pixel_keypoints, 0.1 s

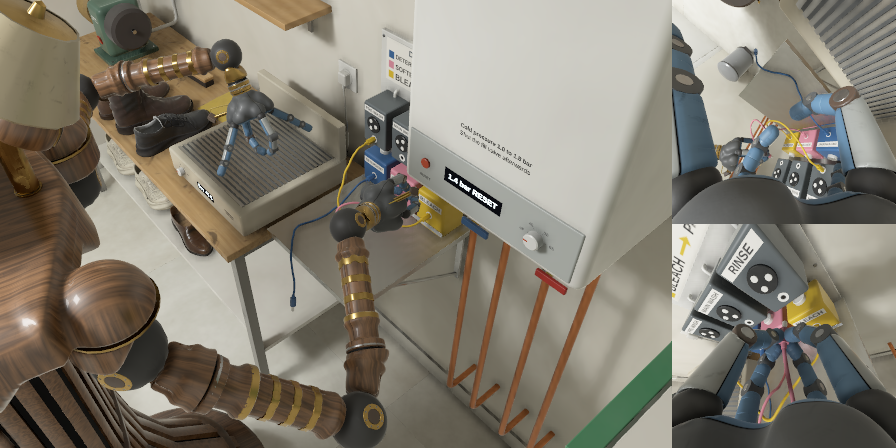R 175 -77 1591, 53 -29 80, -18 88 44, 9, tips 0 -13 177, 14 0 178, 1 15 178, -16 0 177. L -186 -191 1709, 35 88 32, -52 -10 85, 29, tips 0 24 163, 144 0 160, 0 -24 163, -146 0 158. Base. Camera 2115, -4 -71 -70

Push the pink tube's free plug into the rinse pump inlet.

R552467508575441507574452505t500531475i454500459m499453458r544500461 L415334500427395502436395498t500500500i503500498m500500500r501500500 B500500500
